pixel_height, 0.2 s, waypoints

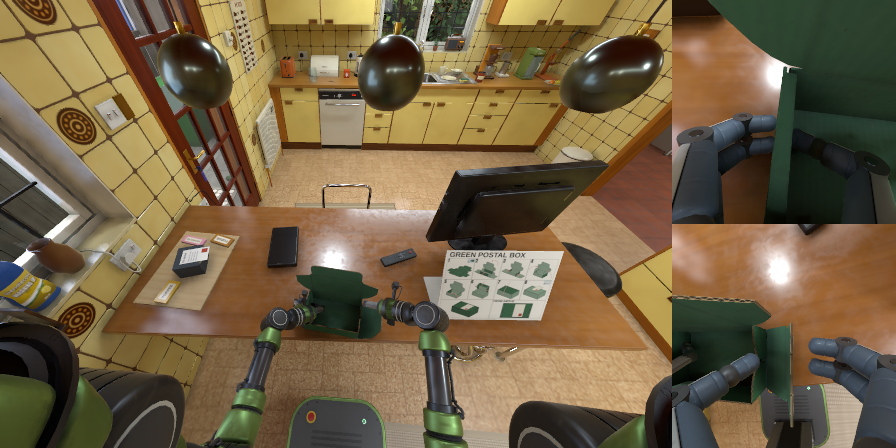R 163 795 332, -9 88 47, 98 15 -9, 46, tips 0 -32 129, 12 31 131, -12 31 131. L -106 914 393, 10 75 66, 99 0 -14, 9, tips 0 12 128, 12 -15 132, -12 -14 130. Base. Camera 927, 0 74 68, 100 0 0

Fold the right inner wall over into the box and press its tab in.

R382304132502499500501t500501500i500501500m500500500 L310303006504500499499t500500500i500501499m500502499 B500500500
